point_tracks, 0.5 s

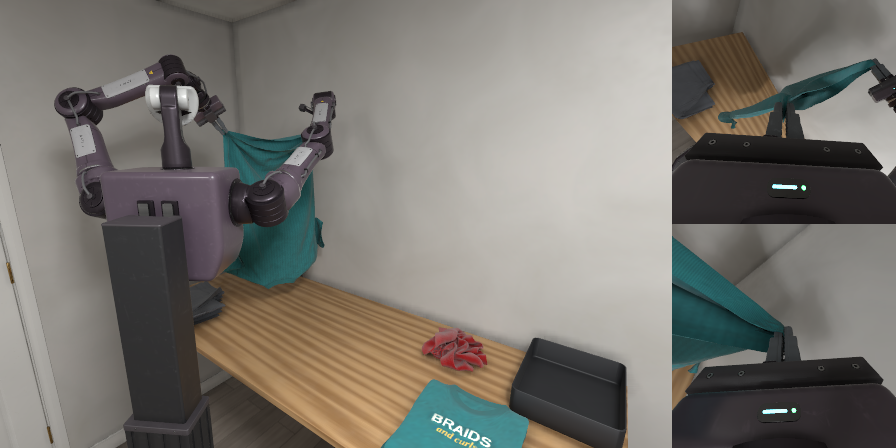R -115 -413 1565, -38 16 91, 24 -93 27, 2. L -422 -350 1300, 29 49 82, 85 -53 2, 5. Base. Camera 779, 0 -97 -24
0: (318.4, 119.6, 1.455)
1: (308.8, 133.3, 1.562)
2: (310.1, 129.1, 1.568)
10: (202.8, 104.7, 1.201)
11: (225.0, 127.5, 1.301)
12: (219.3, 131.0, 1.300)
base: (0.000, 0.000, 0.000)

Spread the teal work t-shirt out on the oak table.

0: (318.2, 119.3, 1.454)
1: (308.7, 132.9, 1.560)
2: (309.9, 128.9, 1.566)
10: (202.4, 104.5, 1.200)
11: (224.8, 127.2, 1.299)
12: (218.7, 131.0, 1.299)
base: (0.015, 0.012, 0.136)
